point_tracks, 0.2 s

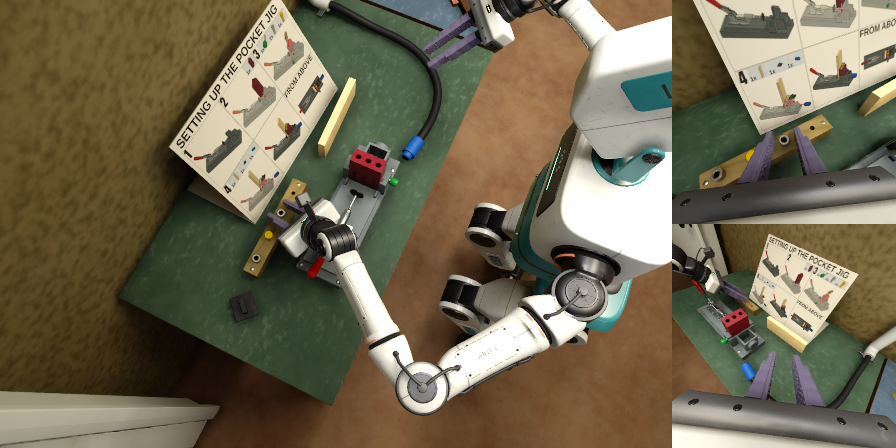R 208 -362 1139, -70 36 62, -19 -93 32, 29. L -127 -29 1214, -49 -25 83, 71 -66 23, 37. Base. Camera 2015, 0 -32 -95
0: (479.8, 22.0, 1.064)
1: (434.4, 64.5, 1.131)
2: (428.7, 45.5, 1.147)
10: (303.0, 223.6, 1.114)
11: (288.9, 202.5, 1.221)
12: (270.6, 218.7, 1.208)
base: (0.000, 0.000, 0.000)

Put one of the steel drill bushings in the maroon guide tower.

0: (479.9, 22.1, 1.064)
1: (434.4, 64.6, 1.131)
2: (428.7, 45.6, 1.147)
10: (303.0, 223.4, 1.114)
11: (283.0, 207.7, 1.217)
12: (276.6, 213.4, 1.212)
